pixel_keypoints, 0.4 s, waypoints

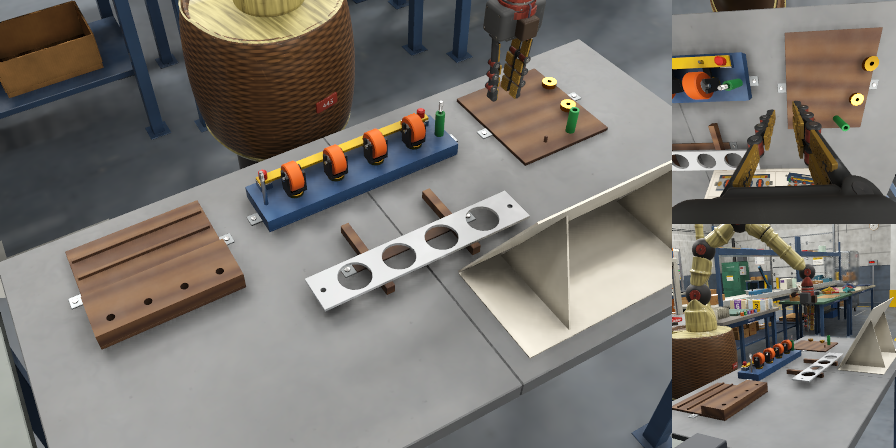R 305 -252 1382, 3 68 74, 88 -36 30, 28. Camera 992, -5 -68 -73

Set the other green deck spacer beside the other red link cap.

R752229523729316522750304521
